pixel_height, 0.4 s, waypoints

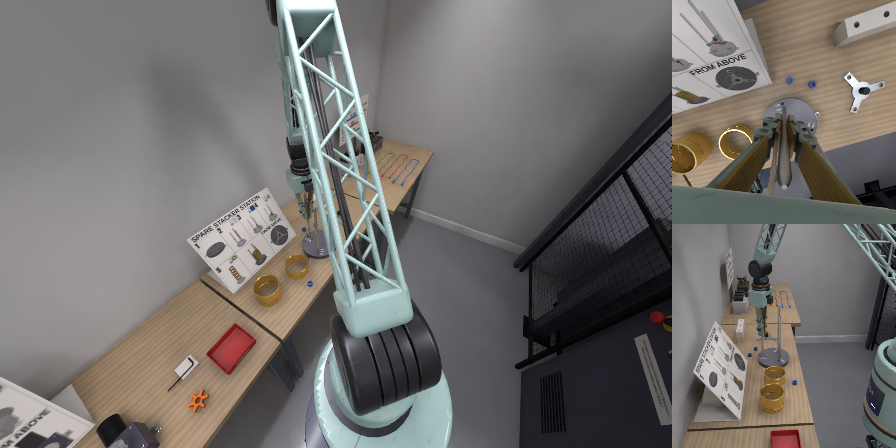R -139 716 807, 0 100 0, 85 0 53, 11. Camera 908, 0 70 72, 100 0 0

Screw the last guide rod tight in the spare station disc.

R306213192500492500515
